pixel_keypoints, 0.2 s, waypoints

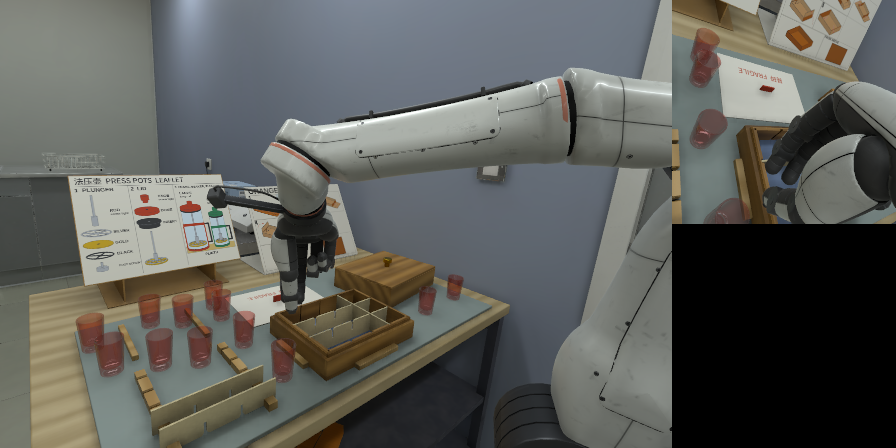R -80 133 626, -4 97 25, -5 -25 97, 12, tips 21 50 177, 34 83 178, 9 83 178, -14 57 93, -31 55 85. Base. Camera 1278, 6 -97 -23

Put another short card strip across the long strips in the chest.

R440519455439624451438609460t500500500i500500500m500500500r500500500l500501500 B500500500
